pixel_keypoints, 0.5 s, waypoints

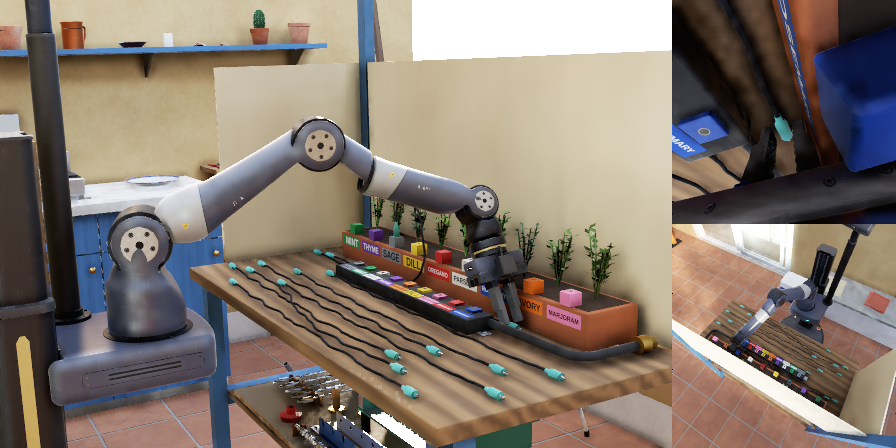R 331 177 1594, 26 95 -17, 89 -17 43, 20. Base. Camera 505, -4 -98 -19

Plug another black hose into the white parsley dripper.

R653555499665649499680642500
